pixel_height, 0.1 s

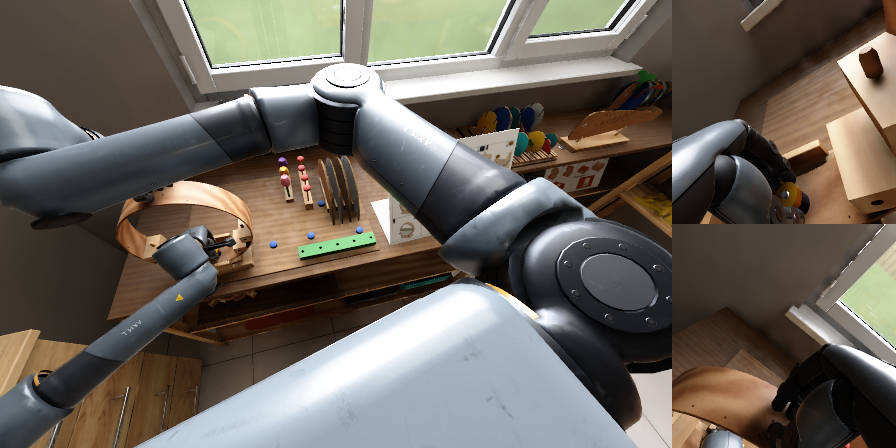R -369 328 301, -1 100 0, -24 -1 97, 12, tips 18 34 122, 25 62 124, 6 63 124, -14 65 121. L -364 589 309, -5 100 6, 55 8 -83, 22, tips 16 -26 125, 25 -65 125, 6 -64 125, -13 -40 67. Base. Head -25 56. Camera 657, 0 83 56, 100 0 0

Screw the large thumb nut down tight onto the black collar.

R152194318499500499506t499496501i500502501m500501501r500500499 L212249067500500500483t503475490i500507496m500506495r500500497
